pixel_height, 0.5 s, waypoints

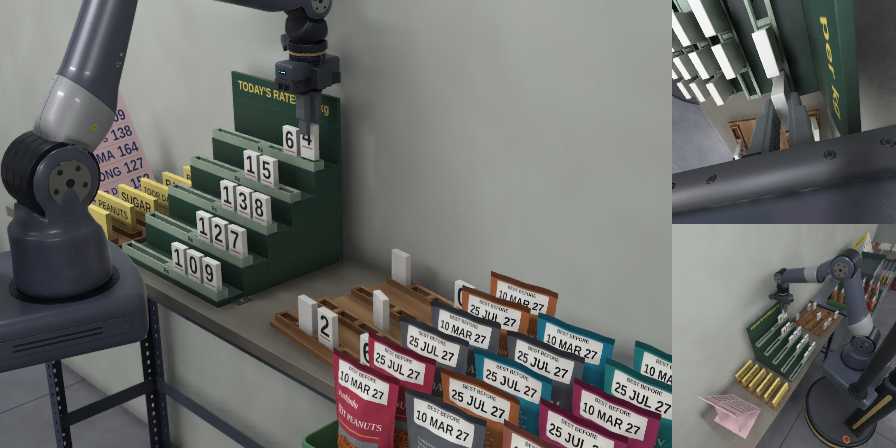R -57 499 1727, -1 100 0, 74 1 67, 11. Base. Camera 762, -1 37 93, 100 2 0

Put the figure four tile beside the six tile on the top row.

R308133249500500500489 B500500500
